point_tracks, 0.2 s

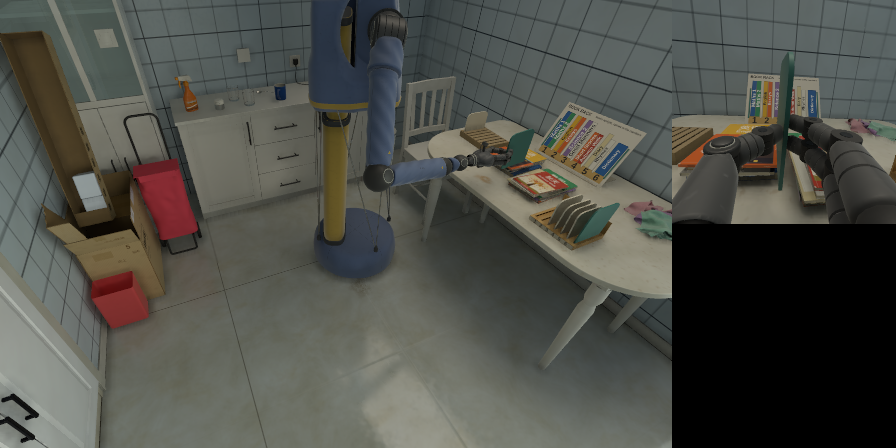R 831 -347 1741, 94 -22 24, 33 62 -72, 0, tips 0 -11 175, 15 12 178, -15 11 178. Base. Camera 1754, 1 -77 -64
0: (484.5, 156.4, 1.712)
1: (503.9, 151.0, 1.748)
2: (506.6, 153.0, 1.734)
3: (0.000, -0.011, 0.175)
4: (0.015, 0.012, 0.178)
5: (-0.015, 0.011, 0.178)
base: (0.000, 0.000, 0.000)

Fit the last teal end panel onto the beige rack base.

0: (488.8, 162.8, 1.671)
1: (508.8, 156.8, 1.705)
2: (511.6, 158.9, 1.691)
3: (0.000, 0.007, 0.167)
4: (0.015, -0.005, 0.170)
5: (-0.015, -0.006, 0.170)
